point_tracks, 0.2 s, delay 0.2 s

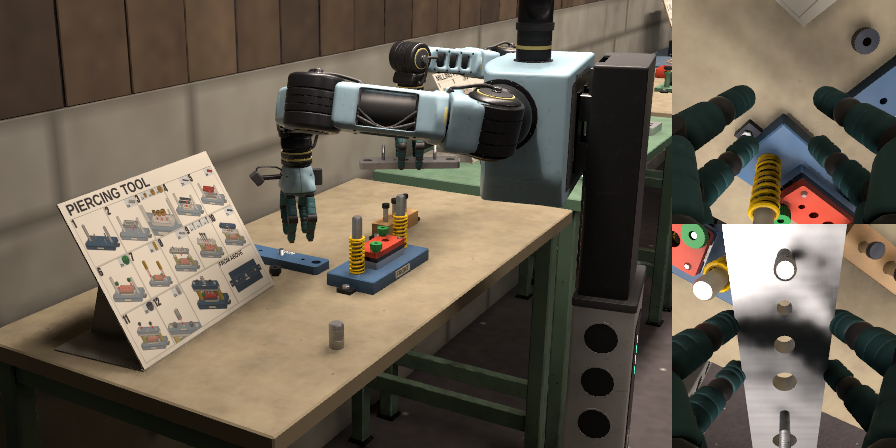R 159 -141 1965, 1 95 30, 0 -30 95, 49, tips 19 -32 130, 19 33 131, -19 33 131, -19 -32 131. L -74 13 1775, 1 96 29, -22 -28 93, 34, tips 18 25 131, 19 -25 131, -19 -25 131, -19 25 131. Base. Camera 665, -1 -95 -30
0: (408.5, 103.8, 1.929)
1: (409.3, 162.2, 1.932)
2: (406.8, 154.8, 1.998)
3: (0.019, -0.032, 0.130)
4: (0.019, 0.033, 0.131)
5: (-0.019, 0.033, 0.131)
6: (-0.019, -0.032, 0.131)
10: (295.8, 170.5, 1.739)
11: (294.8, 225.8, 1.800)
12: (299.9, 233.8, 1.749)
13: (0.018, 0.025, 0.131)
14: (0.019, -0.025, 0.131)
15: (-0.019, -0.025, 0.131)
16: (-0.019, 0.025, 0.131)
base: (0.000, 0.000, 0.000)

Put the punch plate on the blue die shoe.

0: (397.3, 106.0, 1.882)
1: (401.6, 164.9, 1.894)
2: (391.2, 159.2, 1.943)
3: (0.019, -0.007, 0.122)
4: (0.019, -0.007, 0.115)
5: (-0.019, -0.007, 0.115)
6: (-0.019, 0.007, 0.115)
10: (296.1, 170.4, 1.739)
11: (295.0, 225.8, 1.799)
12: (300.1, 233.8, 1.749)
15: (-0.019, -0.026, 0.131)
